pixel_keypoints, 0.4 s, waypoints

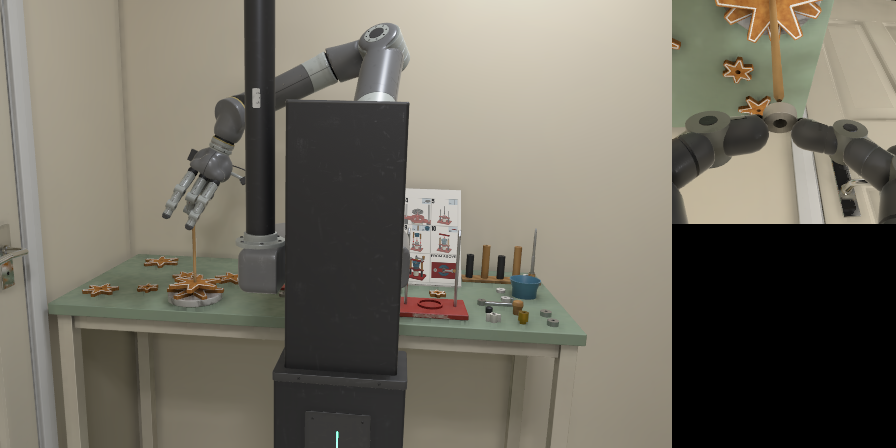R -368 -27 1447, -43 90 12, -6 11 -99, 14, tips 0 -22 158, 30 94 177, 0 15 160, -30 94 176. Base. Camera 491, 2 -98 -19

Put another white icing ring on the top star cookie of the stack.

R376486515358547511356550520t500504498i500500500m500493496r500500500 B500500500
